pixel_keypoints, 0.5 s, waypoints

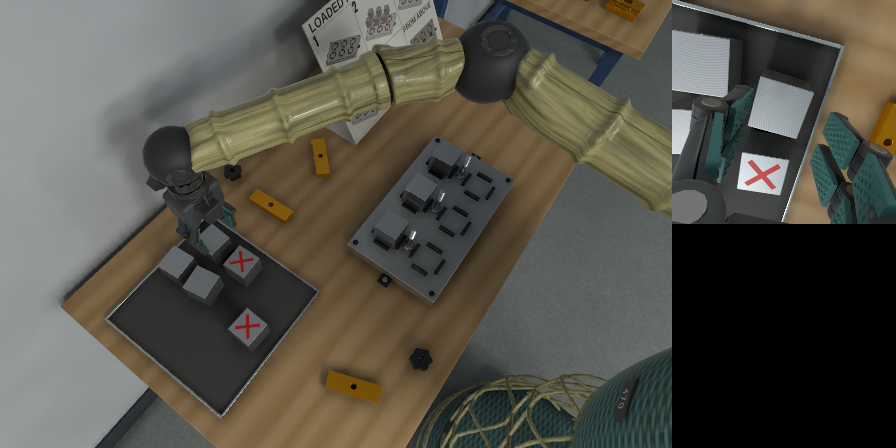R -239 9 874, -1 47 88, 62 -68 38, 61. Base. Camera 855, 2 -47 -88

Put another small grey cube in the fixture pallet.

R354458500354528500386484500 B500500500
